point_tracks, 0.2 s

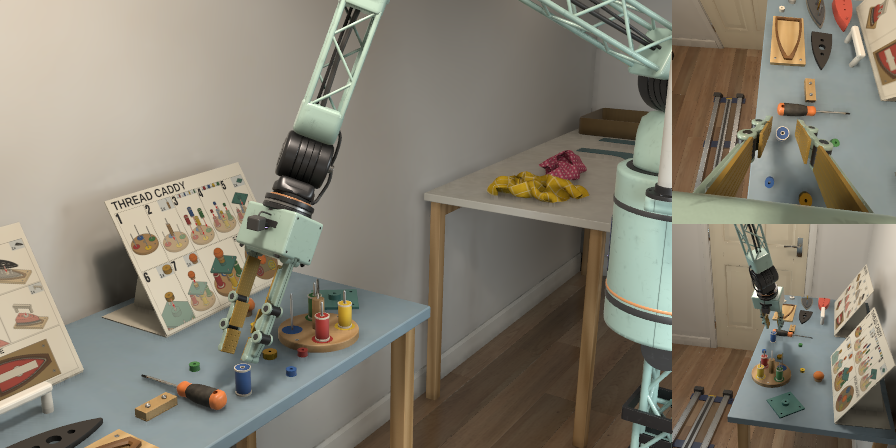R -163 206 1446, -32 94 -9, -74 -19 64, 47. Base. Camera 713, -1 -96 -29
0: (263.3, 276.4, 1.457)
1: (253.9, 348.0, 1.425)
2: (227.8, 337.1, 1.468)
base: (0.000, 0.000, 0.000)

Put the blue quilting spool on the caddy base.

0: (262.7, 286.3, 1.461)
1: (253.2, 357.9, 1.428)
2: (227.1, 346.7, 1.471)
